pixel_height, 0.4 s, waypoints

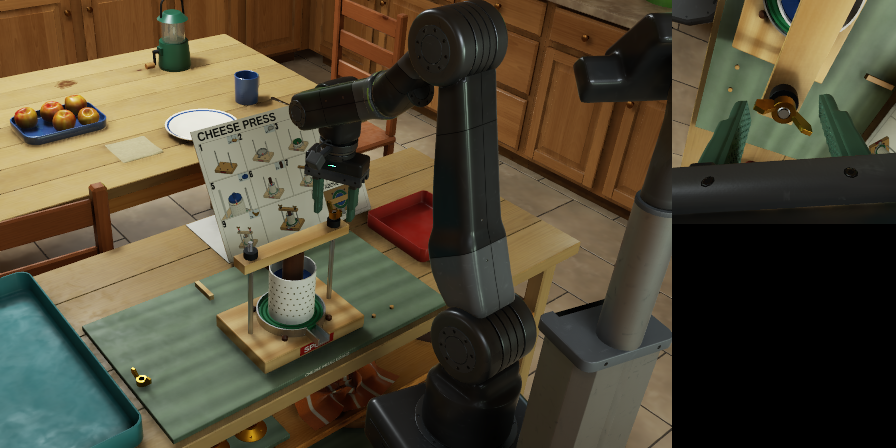R 42 787 1286, 0 100 0, -92 0 39, 56. Base. Camera 1044, 3 54 84, 100 -6 0

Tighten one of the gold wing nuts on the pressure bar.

R333209256501404500460 B500500500
